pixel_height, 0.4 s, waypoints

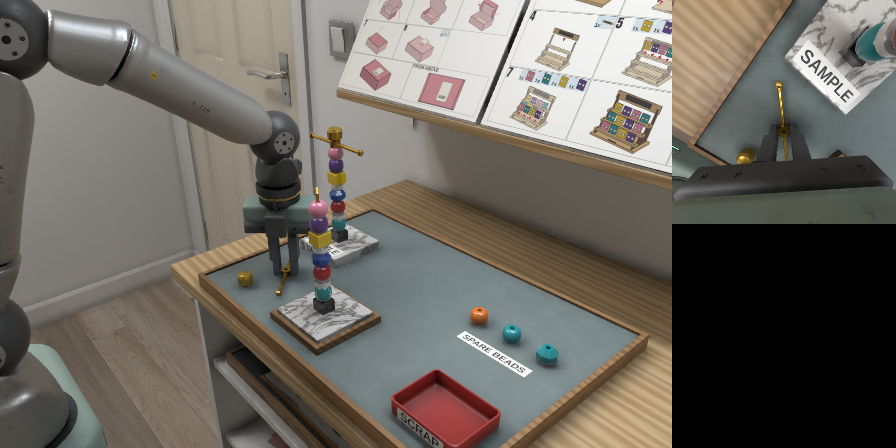R -103 491 837, 0 100 0, 99 0 -12, 17. Camera 525, -2 44 90, 100 4 0

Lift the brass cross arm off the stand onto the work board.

R285266034500500500523
